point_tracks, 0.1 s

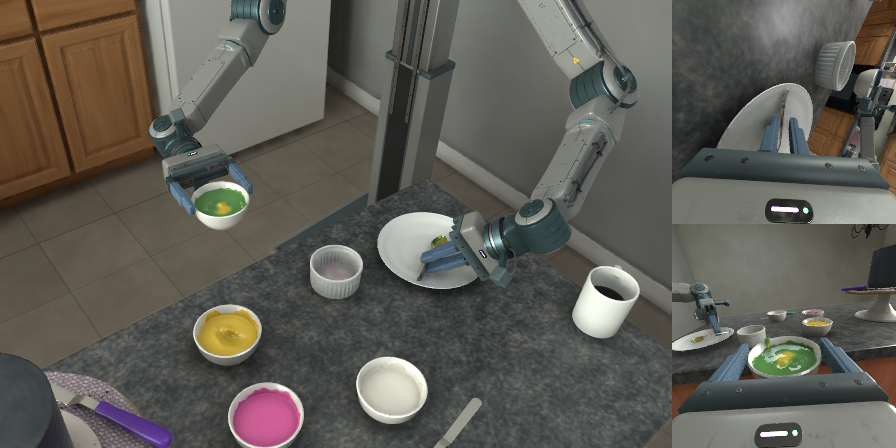R -207 -49 1132, 56 59 -58, -82 33 -46, 101. L 169 66 1126, -75 30 59, -58 -72 -38, 14. Camera 815, 7 -74 -67
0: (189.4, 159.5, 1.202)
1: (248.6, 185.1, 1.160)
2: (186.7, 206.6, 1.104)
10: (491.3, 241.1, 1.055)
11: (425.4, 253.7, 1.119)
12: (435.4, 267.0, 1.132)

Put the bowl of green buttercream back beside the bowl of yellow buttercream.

0: (189.5, 159.4, 1.201)
1: (246.5, 185.7, 1.157)
2: (189.2, 205.5, 1.106)
10: (498.3, 239.0, 1.047)
11: (431.4, 251.9, 1.111)
12: (441.5, 265.3, 1.123)
